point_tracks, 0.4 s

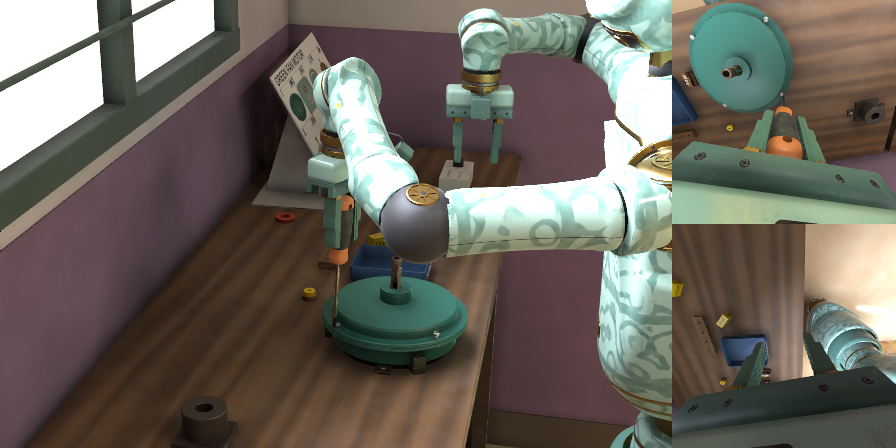R 244 -120 1951, -1 93 37, 100 3 -3, 52. L 8 16 1586, -4 94 35, -60 26 -76, 31. Base. Camera 801, 1 -93 -37
0: (479.2, 87.0, 1.907)
1: (454.2, 153.6, 1.952)
2: (495.8, 154.6, 1.950)
10: (343.8, 152.7, 1.544)
11: (329.6, 238.8, 1.566)
12: (351.1, 229.2, 1.606)
base: (0.000, 0.000, 0.000)

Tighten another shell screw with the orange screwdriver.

0: (478.8, 87.1, 1.907)
1: (453.9, 153.7, 1.953)
2: (495.5, 154.7, 1.950)
10: (341.7, 155.0, 1.546)
11: (325.4, 237.4, 1.582)
12: (353.3, 234.0, 1.596)
